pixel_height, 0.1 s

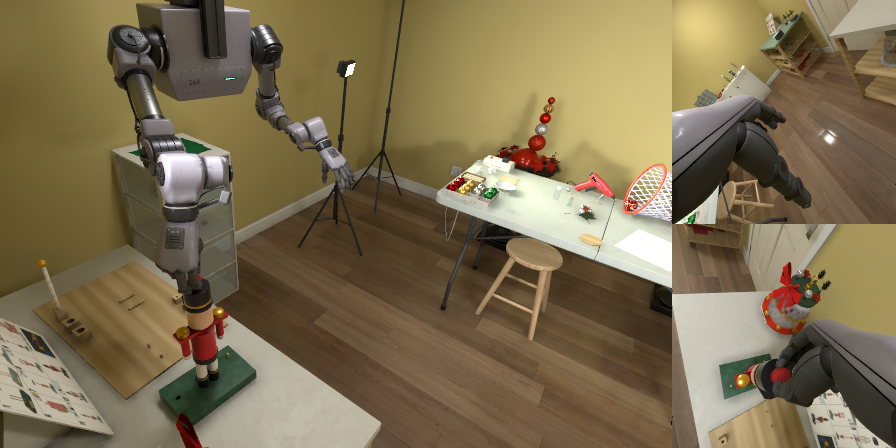R -249 543 656, -1 94 34, 4 34 -94, 19, tips 12 28 124, 22 61 125, 5 64 125, -12 43 56, -28 40 51. L 41 659 1387, 15 99 1, -64 9 76, 96, tips 15 12 123, 26 -105 124, 5 -106 125, -16 -106 122, -40 -102 103. Base. Camera 898, 4 51 86, 100 -7 0

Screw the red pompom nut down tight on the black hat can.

R195277353501529501485t509527490i499490496m500484493r500501500l500501500 L333184240 B500500500
